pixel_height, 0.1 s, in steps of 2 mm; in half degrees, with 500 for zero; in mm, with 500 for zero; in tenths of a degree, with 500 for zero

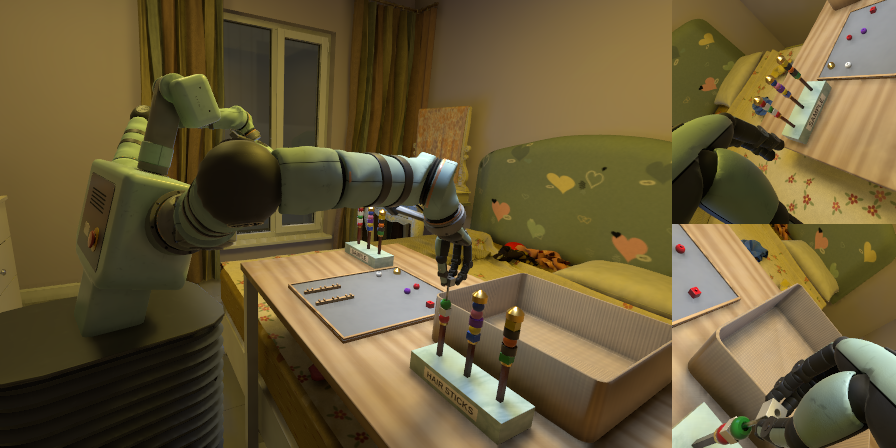R 215 234 601, -1 100 0, 81 1 58, 11, tips 13 27 105, 18 50 106, 3 52 105. L -238 132 1264, 0 100 0, -100 0 -4, 81, tips 13 10 103, 18 -89 104, 3 -90 105. Base. Camera 1209, 1 23 97, 100 -5 0

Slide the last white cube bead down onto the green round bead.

R447286479500500500489t502512497i499491497m500496499 L265172539 B500500500
